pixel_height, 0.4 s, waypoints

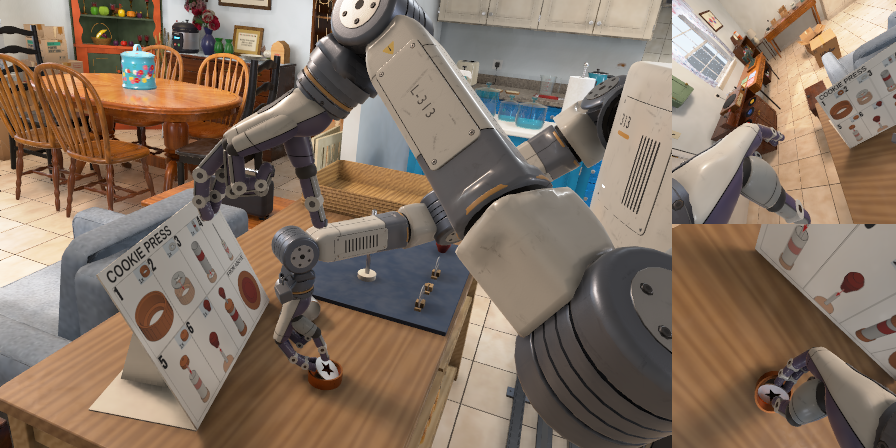R 16 613 810, 68 73 -10, -72 69 10, 12, tips 15 33 124, 24 61 125, 6 60 124, -10 40 64, -22 39 58. L -60 207 518, 0 100 0, 100 0 -9, 96, tips 15 12 123, 23 -106 124, 6 -106 125, -10 -40 67, -22 -39 60. Base. Camera 656, 3 38 92, 100 -8 0

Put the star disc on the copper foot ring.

R313352056500500500501t500499500i500499500m500501502r500500501l501500502 L262211450t500500500i500500500m500500500r500500500l501500500
